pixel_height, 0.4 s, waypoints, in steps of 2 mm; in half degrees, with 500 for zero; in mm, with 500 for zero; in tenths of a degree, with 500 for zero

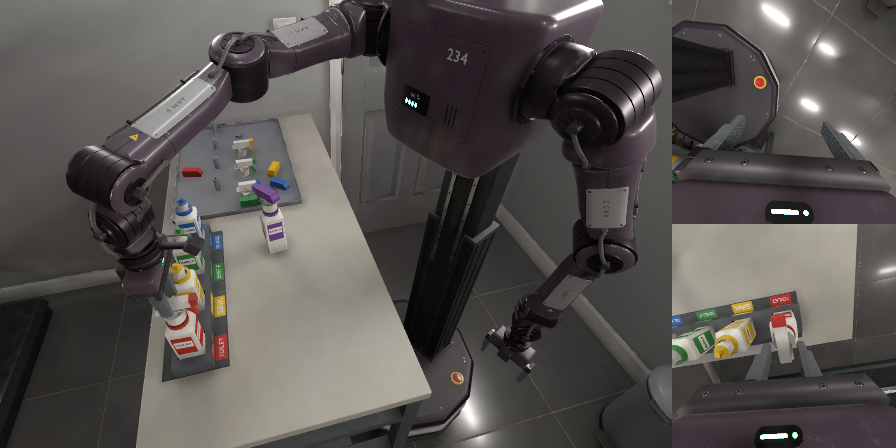R -312 571 395, 0 100 0, 15 0 -99, 36. L 492 1057 512, 1 100 1, 63 0 -78, 110. Base. Camera 1625, 0 69 72, 100 0 0

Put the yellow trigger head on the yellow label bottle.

R160286547 L501361284 B500500500
